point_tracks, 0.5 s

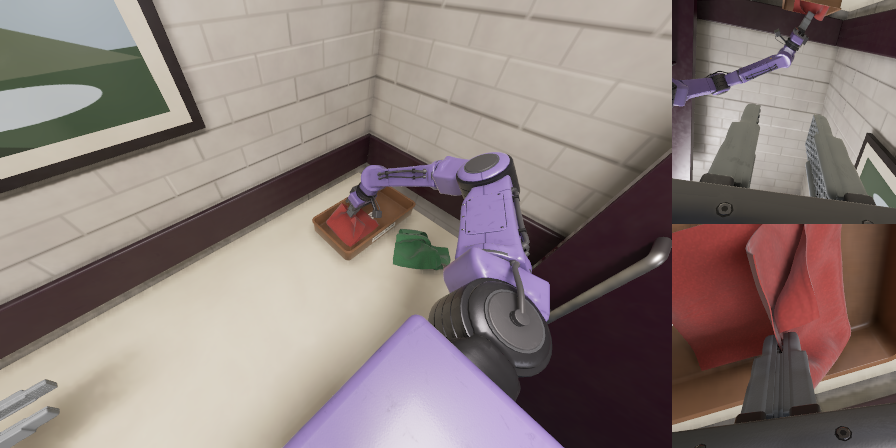R 60 -44 918, -30 47 83, -78 37 -50, 3. L -489 297 401, 76 -43 50, -65 -57 50, 38. Base. Head -40 49. Camera 749, 0 -66 -75
0: (363.2, 193.5, 0.818)
1: (352.8, 210.4, 0.923)
2: (348.4, 212.5, 0.912)
10: (-72.6, 467.6, 0.341)
11: (41.6, 384.8, 0.416)
12: (43.1, 417.6, 0.386)
base: (0.000, 0.000, 0.000)
head: (-0.701, 0.851)

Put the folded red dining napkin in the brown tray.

0: (373.6, 193.8, 0.863)
1: (361.2, 210.5, 0.965)
2: (357.0, 212.1, 0.953)
10: (-72.7, 467.7, 0.341)
11: (41.5, 384.8, 0.416)
12: (43.0, 417.7, 0.386)
